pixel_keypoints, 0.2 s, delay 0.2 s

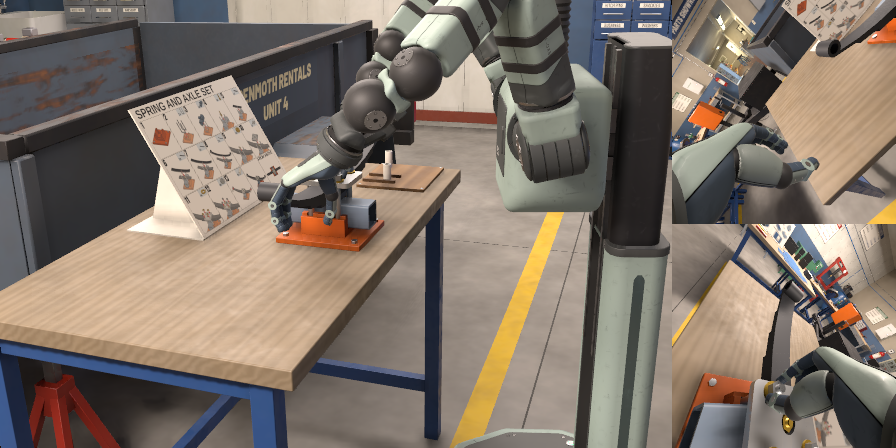R 3 -97 1597, 1 95 33, -82 19 -53, 5, tips 12 27 104, 13 53 105, 6 37 54, -8 34 48. L -37 -1 1163, 3 94 34, 94 9 -33, 40, tips 37 -22 103, 17 -75 105, 6 -75 107, -11 -74 102. Base. Camera 1388, -3 -94 -34

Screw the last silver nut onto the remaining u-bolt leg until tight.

R500334501504422499496424501t503514496i502486496m500501499r500501499 L470375501491499502455493500t500500500i500501500m500501500r500499500 B500500500
